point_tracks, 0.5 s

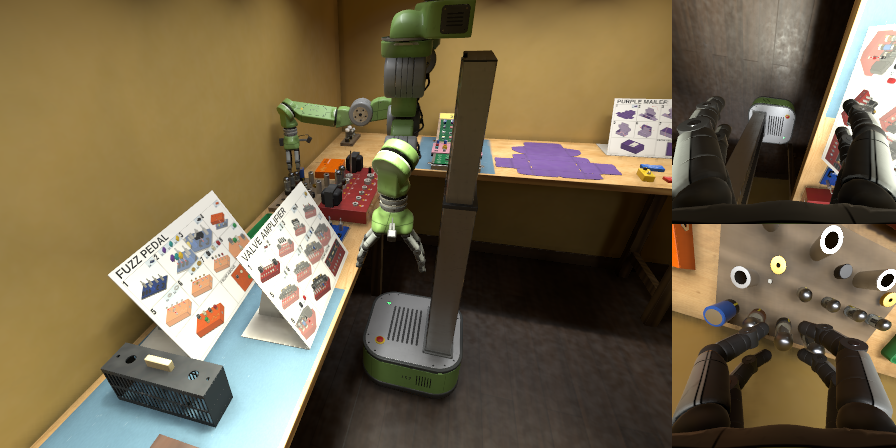R -189 -260 1597, 5 86 51, 6 51 -86, 31, tips 18 -24 147, 18 24 147, -18 24 147, -18 -24 147. L 132 89 849, 4 86 51, -98 -6 18, 126, tips 18 74 147, 18 -74 147, -18 -74 147, -18 74 147. Base. Camera 722, -4 -86 -51
0: (290.5, 140.1, 1.535)
1: (293.7, 163.9, 1.619)
2: (293.2, 168.0, 1.575)
3: (0.018, -0.024, 0.147)
4: (0.018, 0.024, 0.147)
5: (-0.018, 0.024, 0.147)
6: (-0.018, -0.024, 0.147)
10: (391.6, 216.7, 0.788)
11: (359.6, 257.3, 0.863)
12: (420.6, 262.0, 0.836)
13: (0.018, 0.074, 0.147)
14: (0.018, -0.074, 0.147)
15: (-0.018, -0.074, 0.147)
16: (-0.018, 0.074, 0.147)
base: (0.000, 0.000, 0.000)

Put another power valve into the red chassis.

0: (291.2, 146.6, 1.551)
1: (294.4, 169.7, 1.635)
2: (293.9, 174.1, 1.590)
10: (391.7, 216.7, 0.788)
11: (359.6, 257.3, 0.862)
12: (420.6, 262.1, 0.836)
